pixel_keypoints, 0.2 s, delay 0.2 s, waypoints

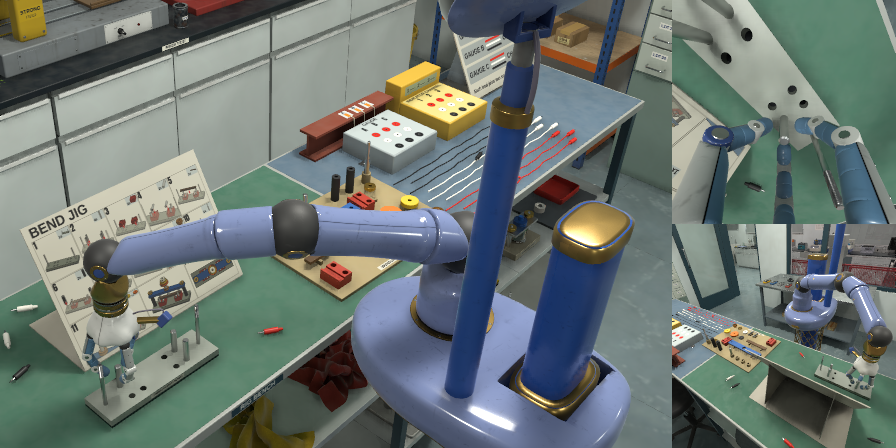R -402 267 1580, -7 82 58, -36 52 -78, 30, tips 0 -23 147, 20 11 147, -20 12 147. Base. Camera 1218, 5 -81 -58

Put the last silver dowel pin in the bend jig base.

R277639498289701497276724500t500501500i500500500m500500500 B500500500
